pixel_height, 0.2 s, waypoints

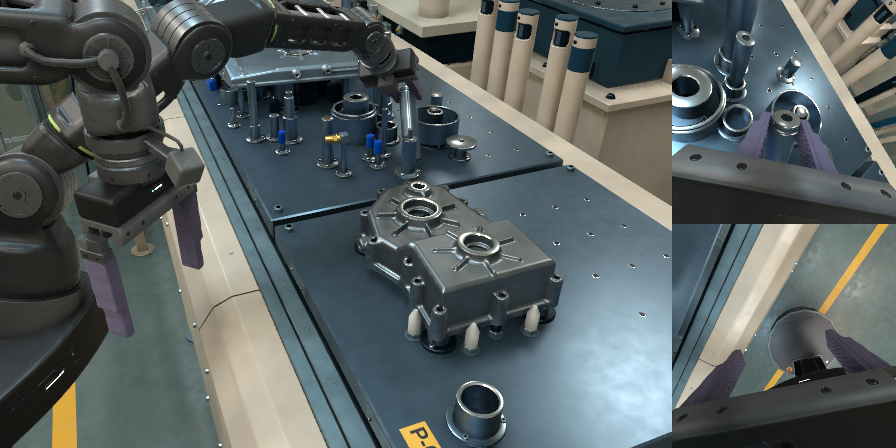R -192 413 501, 0 100 0, -41 0 -91, 110. L 153 487 1241, 42 69 59, 91 -28 -32, 37. Camera 617, 0 55 83, 100 0 0

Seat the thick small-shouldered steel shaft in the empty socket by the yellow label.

R157287204500500500500 L409092142502505506463
